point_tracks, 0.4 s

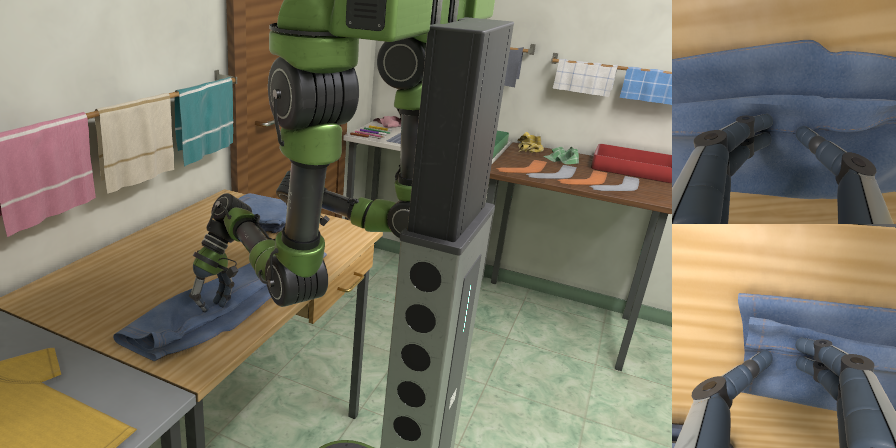R -104 79 1780, -5 91 41, -32 38 -87, 25, tips 0 -21 145, 12 21 147, -12 20 146. L -307 196 1488, -5 91 40, -65 28 -71, 26, tips 0 22 146, 12 -21 146, -12 -21 147. Base. Camera 1631, 5 -91 -41
0: (301.1, 212.5, 1.730)
1: (303.0, 246.4, 1.799)
2: (297.3, 252.7, 1.760)
3: (0.000, -0.021, 0.145)
4: (0.012, 0.021, 0.147)
5: (-0.012, 0.020, 0.146)
10: (209.3, 259.1, 1.439)
11: (203.9, 305.5, 1.472)
12: (218.5, 298.6, 1.504)
13: (0.000, 0.022, 0.146)
14: (0.012, -0.021, 0.146)
15: (-0.012, -0.021, 0.147)
base: (0.000, 0.000, 0.000)

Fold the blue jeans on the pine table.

0: (301.2, 214.2, 1.732)
1: (303.1, 248.0, 1.802)
2: (297.3, 254.4, 1.762)
3: (0.000, -0.022, 0.145)
5: (-0.012, 0.021, 0.147)
10: (209.5, 261.1, 1.441)
11: (204.0, 307.4, 1.474)
12: (218.6, 300.5, 1.506)
14: (0.012, -0.021, 0.147)
15: (-0.012, -0.021, 0.146)
